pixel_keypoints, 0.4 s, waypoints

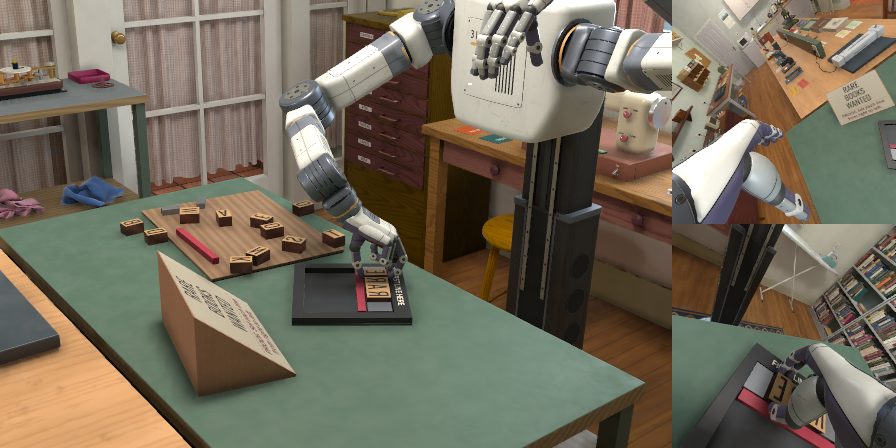R 77 90 1684, -1 93 37, 100 0 3, 41, tips 15 19 124, 24 75 126, 6 75 125, -10 41 59, -21 40 54. L 243 -226 1224, -1 93 37, 80 -22 56, 96, tips 15 12 123, 21 -106 124, 4 -106 125, -13 -107 122, -28 -104 102. Base. Camera 744, 1 -93 -37

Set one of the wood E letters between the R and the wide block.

R540482500521568500556568500t500497500i500503500m500503500r500499502l500500502 B500500500
